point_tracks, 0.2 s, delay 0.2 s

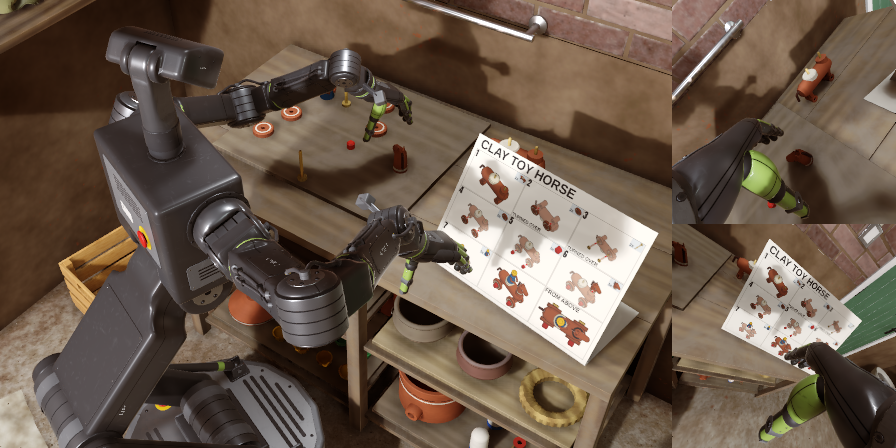R 175 95 1560, 3 72 70, 83 -40 38, 96, tips 15 -12 123, 21 106 124, 4 106 125, -13 107 122, -28 104 102. L 120 -222 1926, 3 72 70, -83 40 -38, 96, tips 15 12 123, 21 -106 124, 4 -106 125, -13 -107 122, -28 -104 102. Base. Camera 1359, -3 -72 -70
0: (431.8, 228.2, 1.476)
1: (403.7, 287.3, 1.538)
2: (452.7, 260.8, 1.582)
3: (0.015, -0.012, 0.123)
4: (0.021, 0.106, 0.124)
5: (0.004, 0.106, 0.125)
6: (-0.013, 0.107, 0.122)
7: (-0.028, 0.104, 0.102)
10: (387.7, 83.6, 1.842)
11: (366.4, 136.1, 1.904)
12: (407.0, 118.0, 1.948)
13: (0.015, 0.012, 0.123)
14: (0.021, -0.106, 0.124)
15: (0.004, -0.106, 0.125)
16: (-0.013, -0.107, 0.122)
17: (-0.028, -0.104, 0.102)
base: (0.000, 0.000, 0.000)

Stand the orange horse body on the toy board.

0: (433.4, 229.4, 1.476)
1: (405.0, 288.3, 1.537)
2: (453.9, 261.9, 1.582)
10: (388.9, 84.2, 1.841)
11: (367.4, 136.6, 1.902)
12: (408.0, 118.5, 1.947)
base: (0.004, -0.009, -0.015)
